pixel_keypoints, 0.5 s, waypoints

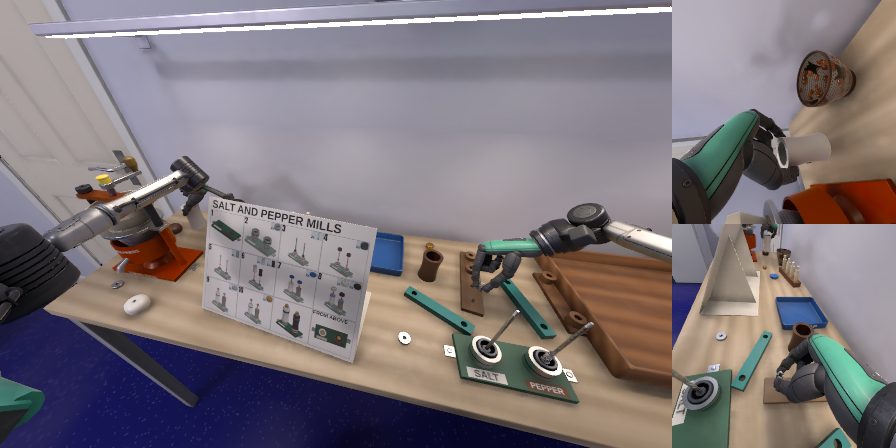R 338 139 519, -29 92 26, -72 -39 57, 0, tips 15 35 124, 18 56 126, 6 44 63, -10 41 57, -22 41 51. L -464 -54 717, -63 63 45, 3 60 -80, 27, tips 15 -17 124, 15 -74 125, 6 -44 63, -10 -42 56, -22 -42 51. Base. Camera 510, -2 -80 -60

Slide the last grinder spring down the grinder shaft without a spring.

R701500245676596253664588255t503515495i501484494m500501499r500502499l500501499 L398421416378468435384461421t501483497i502514497m500500500r500498499l501501500 B500500500
